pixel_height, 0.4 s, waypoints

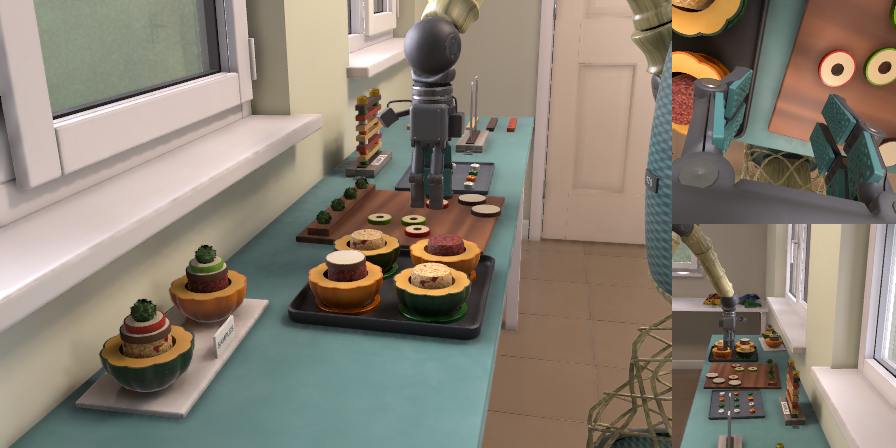R 144 325 1108, 0 100 -1, 32 1 95, 66. Camera 431, -1 32 95, 100 4 0

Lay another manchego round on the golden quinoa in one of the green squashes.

R473175098501541500500
